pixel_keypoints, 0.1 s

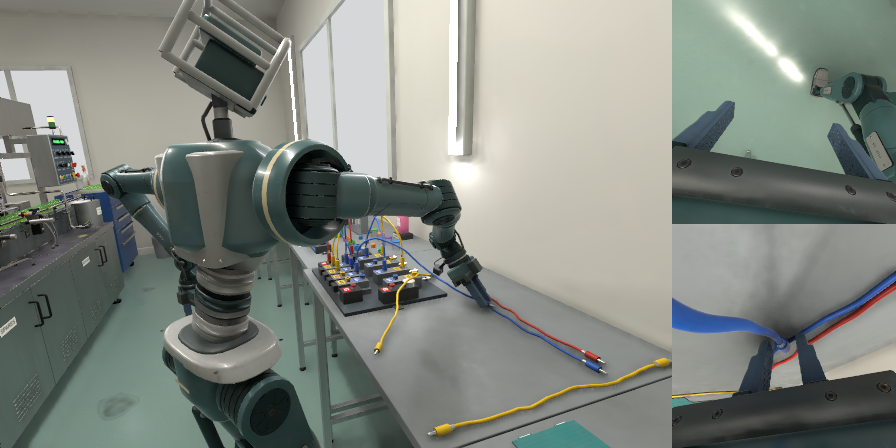R 417 215 1024, 51 84 -18, 61 -21 76, 28. L -445 314 1170, 7 97 21, 73 10 -68, 110. Base. Camera 1332, -6 -97 -22

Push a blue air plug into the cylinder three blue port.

R622559500645615510647610489 L356592500 B500500500
